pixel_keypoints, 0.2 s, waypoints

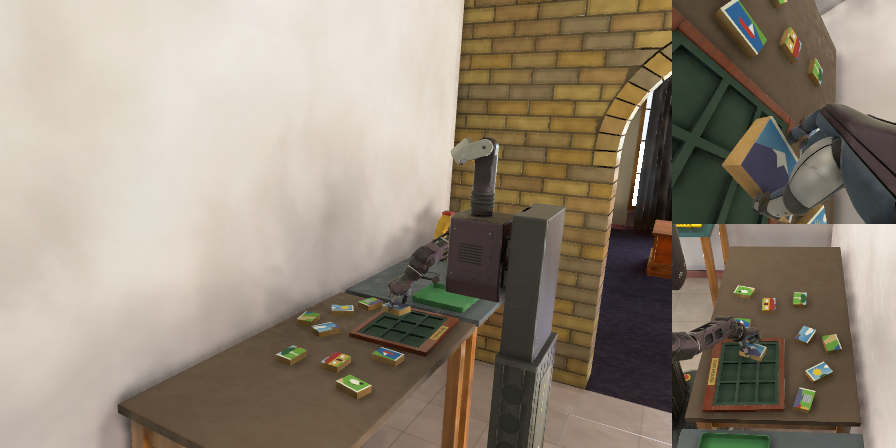R 214 290 1885, -20 86 47, -76 17 -63, 37, tips 13 5 105, 13 71 106, 5 38 53, -8 35 47, -18 35 43. Base. Camera 767, 3 -98 -21

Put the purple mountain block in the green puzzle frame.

R566577510563616507554620516t500513499i501488499m500500500r500500500l500499501 B500500500
